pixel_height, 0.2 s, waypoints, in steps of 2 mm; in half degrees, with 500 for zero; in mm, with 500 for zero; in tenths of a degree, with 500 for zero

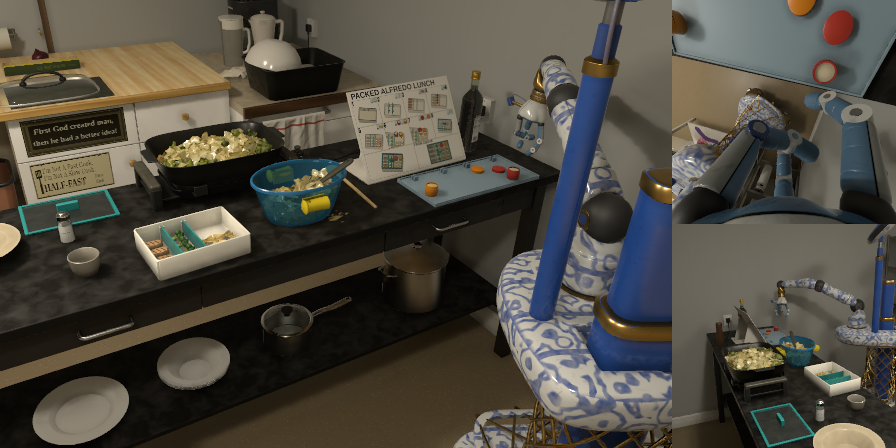R 591 715 1762, -24 97 -5, 96 24 16, 50, tips 0 28 103, 30 18 147, -31 18 147. Base. Camera 1690, 1 50 87, 100 -2 0

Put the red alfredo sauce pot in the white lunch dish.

R517148480500533506499t500500500i500500500m501499499 B500500499
